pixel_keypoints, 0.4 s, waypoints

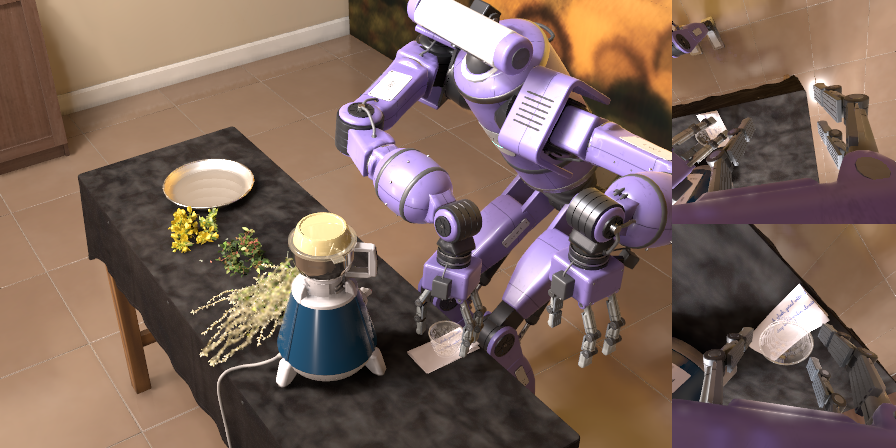R 213 212 1781, -4 88 47, 88 25 -40, 88. L 409 188 1557, 3 81 58, 53 48 -70, 90. Camera 1256, -3 -82 -58

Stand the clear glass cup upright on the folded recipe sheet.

R614535481582603483634627482 L746581500
